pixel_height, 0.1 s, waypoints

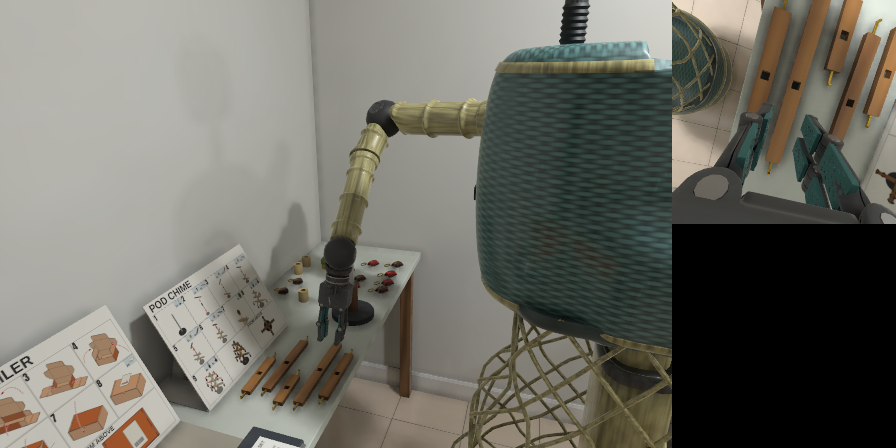R -40 716 1138, -14 98 -13, -93 -8 36, 36. Base. Camera 803, -1 33 94, 100 4 0

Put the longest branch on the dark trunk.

R331339057500500500500 B500500500
